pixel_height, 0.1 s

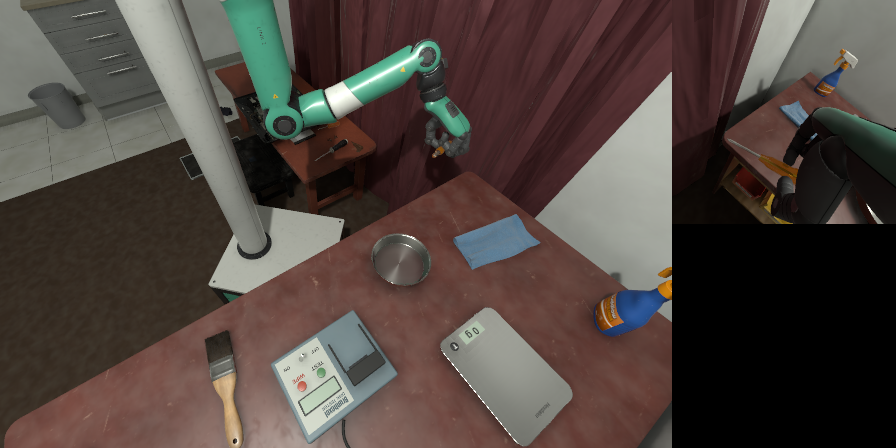R 307 568 676, -2 100 6, 71 6 -70, 7, tips 24 38 133, 27 75 135, 8 56 79. Camera 989, 0 81 59, 100 0 0

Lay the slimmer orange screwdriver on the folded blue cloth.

R454163419498518500493t501505498i501496498m500500500
